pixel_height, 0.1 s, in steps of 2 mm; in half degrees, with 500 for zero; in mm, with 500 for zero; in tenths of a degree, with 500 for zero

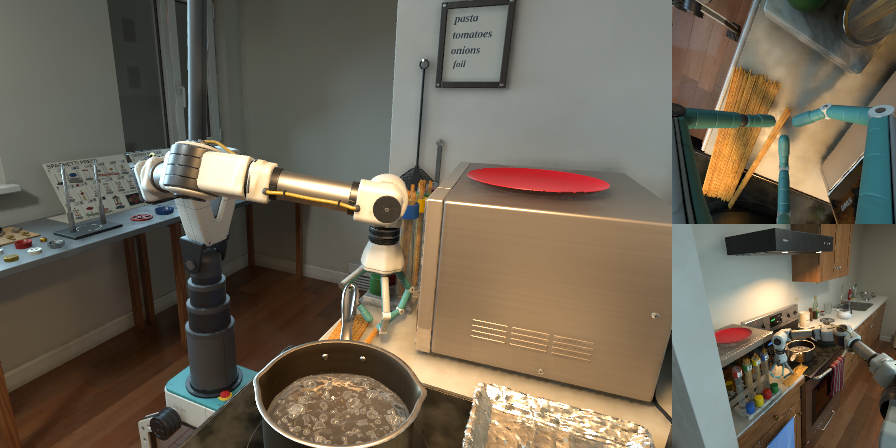R 94 469 779, -1 100 -1, 89 1 -46, 24, tips 0 -19 167, 16 9 167, -16 9 167. Base. Camera 1384, 0 29 96, 100 -2 0

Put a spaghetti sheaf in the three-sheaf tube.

R379337453501499499501t500500500i500500500m500500500 B500500500
